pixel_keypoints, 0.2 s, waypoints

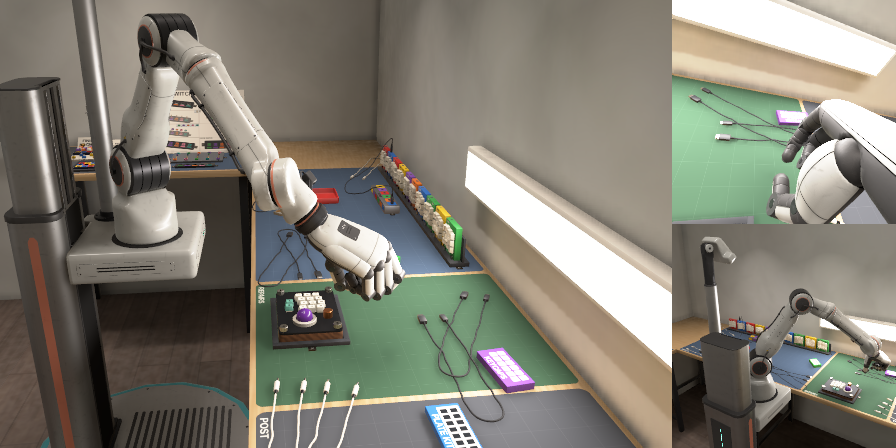R 61 137 1168, 12 82 56, 96 6 -29, 8, tips 24 46 155, 25 88 157, 9 62 106, -14 57 94, -30 55 84. Base. Camera 659, 1 -94 -35

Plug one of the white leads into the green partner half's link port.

R523555460522628461534630463t500500500i500500500m500499499r500501499l500500500 B500500500
